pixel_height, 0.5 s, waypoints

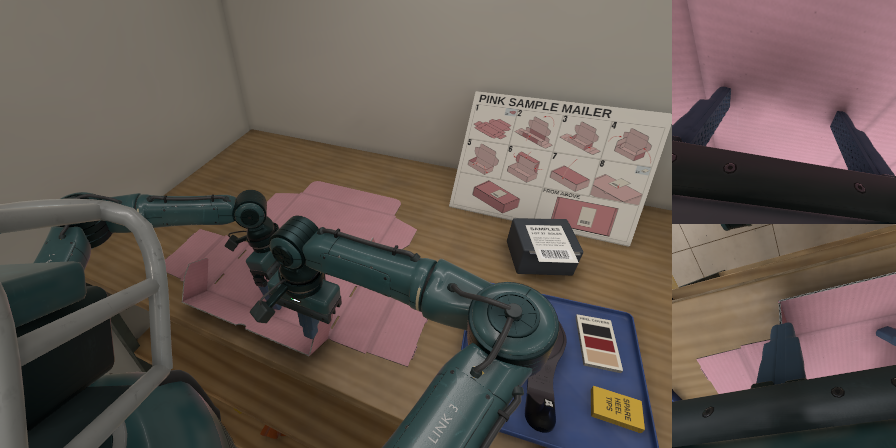R -84 603 430, 0 100 -2, -89 0 46, 0. L -148 678 600, 24 96 -12, 46 0 89, 100. Base. Camera 695, -4 64 76, 100 6 0

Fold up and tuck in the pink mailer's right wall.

R327301092501500499500 L289290001499501501501 B500500500
